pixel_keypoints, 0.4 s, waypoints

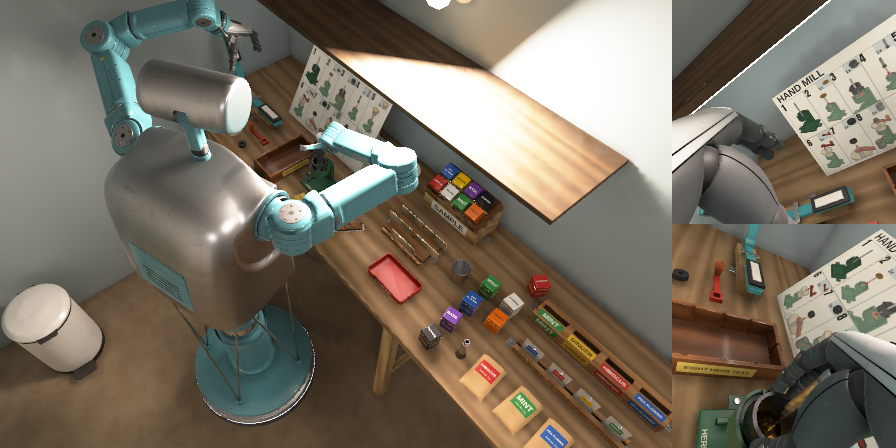R -57 -208 1578, -17 61 77, -5 -79 61, 41, tips 15 16 124, 23 71 125, 6 72 124. L -270 -496 1441, 1 59 81, -56 67 -49, 96, tips 15 12 123, 21 -106 124, 4 -106 125. Base. Camera 2069, -1 -59 -81

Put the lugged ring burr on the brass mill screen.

R487360496482413495481391499t500497500i500504500m500503500
